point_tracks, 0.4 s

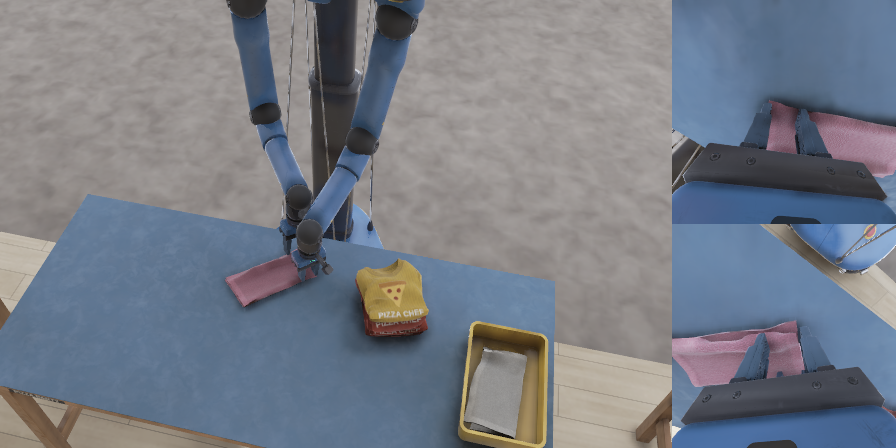R -132 73 2091, -10 68 72, 86 -30 41, 45. L -88 154 2051, -6 58 81, -87 37 -33, 35. Base. Camera 1691, 1 -64 -77
0: (296.0, 220.2, 2.004)
1: (284.7, 249.1, 2.078)
2: (302.7, 242.8, 2.104)
10: (307.9, 251.1, 1.954)
11: (299.3, 275.6, 2.042)
12: (314.7, 268.6, 2.061)
base: (0.000, 0.000, 0.000)

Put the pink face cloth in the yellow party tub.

0: (296.3, 223.5, 2.015)
1: (285.0, 252.2, 2.088)
2: (302.9, 245.8, 2.114)
10: (308.0, 251.6, 1.957)
11: (299.4, 276.0, 2.045)
12: (314.9, 269.0, 2.063)
